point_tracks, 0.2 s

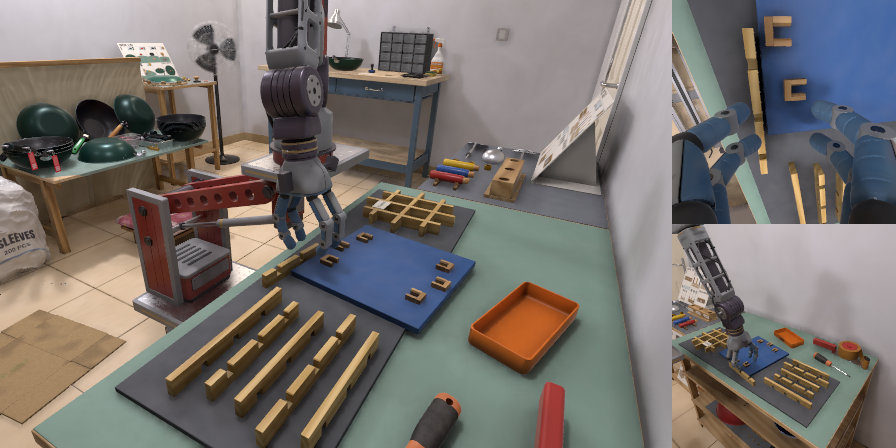R -44 30 716, 10 93 34, 80 13 -58, 58, tips 18 -40 147, 18 34 147, -18 34 147, -18 -32 147. Base. Camera 406, 4 -90 -43
0: (302.0, 173.7, 0.675)
1: (294.1, 236.4, 0.739)
2: (327.9, 243.2, 0.693)
3: (0.018, -0.040, 0.147)
4: (0.018, 0.034, 0.147)
5: (-0.018, 0.034, 0.147)
6: (-0.018, -0.032, 0.147)
base: (0.000, 0.000, 0.000)

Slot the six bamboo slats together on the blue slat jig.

0: (301.5, 174.2, 0.676)
1: (294.2, 236.1, 0.738)
2: (320.1, 243.0, 0.704)
3: (0.018, -0.031, 0.147)
4: (0.018, 0.022, 0.147)
5: (-0.018, 0.022, 0.147)
6: (-0.018, -0.022, 0.147)
